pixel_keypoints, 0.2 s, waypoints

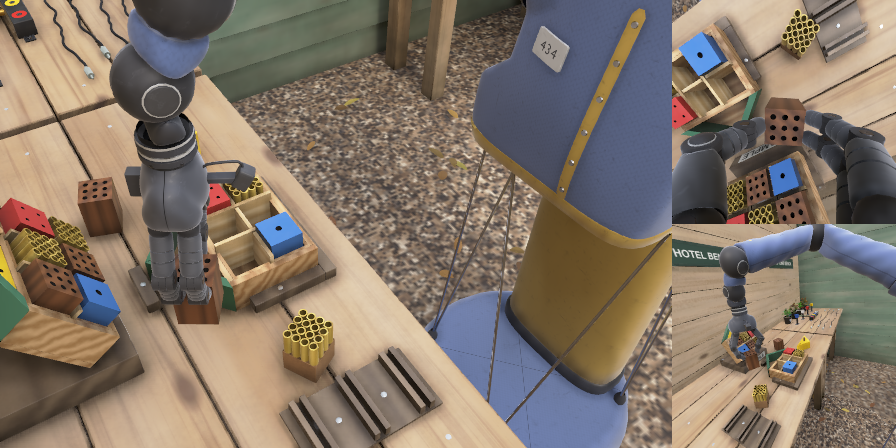R -173 51 811, -1 70 71, 0 71 -70, 46, tips 0 -34 177, 15 34 178, -15 34 178. Camera 797, 1 -69 -72

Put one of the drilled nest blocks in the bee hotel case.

R362408543372496531378538548t500514497i500490497m500490497
